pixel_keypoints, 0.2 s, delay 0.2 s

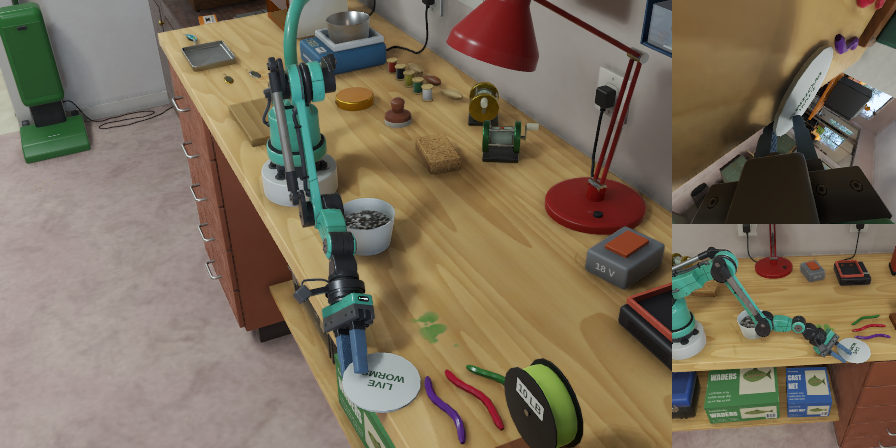R 25 196 1051, 11 92 -39, 57 -38 -73, 19. Camera 1632, -7 -83 -55

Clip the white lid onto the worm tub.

R506584500512709493520704506
